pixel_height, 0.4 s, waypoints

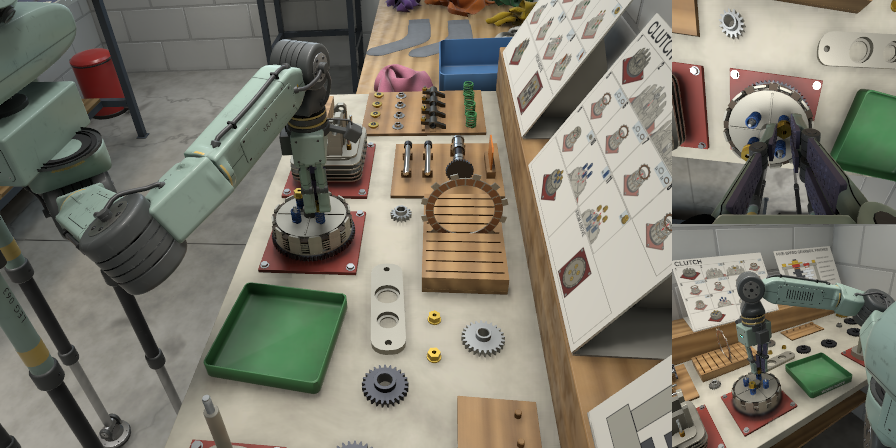R -84 573 817, -1 100 0, -1 0 -100, 16. Base. Camera 691, -6 61 79, 100 9 0

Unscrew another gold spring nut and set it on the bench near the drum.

R316195124500444499484 B500500500
